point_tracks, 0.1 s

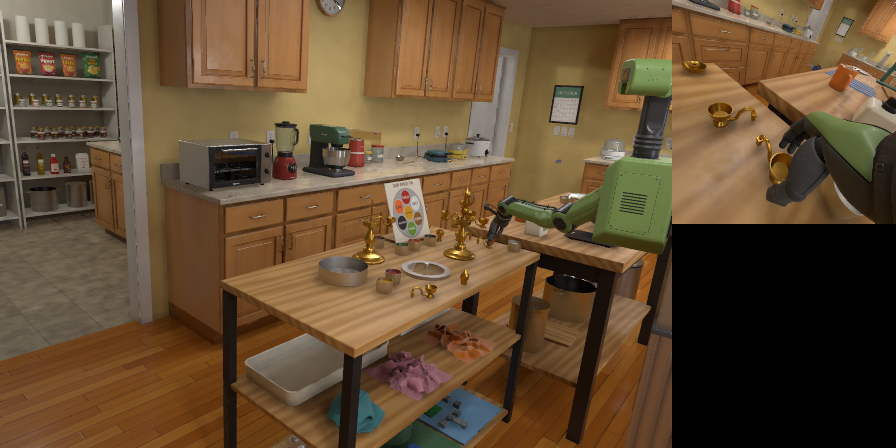R 690 72 2192, -26 91 33, 37 -22 90, 58, tips 15 10 125, 24 83 126, 6 83 125, -10 40 66. Base. Camera 640, 5 -96 -26
0: (498.7, 214.6, 2.153)
1: (487.9, 241.2, 2.157)
2: (489.4, 236.9, 2.228)
3: (0.015, 0.010, 0.125)
4: (0.024, 0.083, 0.126)
5: (0.006, 0.083, 0.125)
6: (-0.010, 0.040, 0.066)
base: (0.000, 0.000, 0.000)

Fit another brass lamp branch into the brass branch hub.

0: (498.7, 214.6, 2.153)
1: (488.1, 240.9, 2.161)
2: (489.4, 237.0, 2.224)
3: (0.015, 0.013, 0.125)
4: (0.024, 0.077, 0.126)
5: (0.006, 0.078, 0.125)
base: (0.000, 0.000, -0.001)
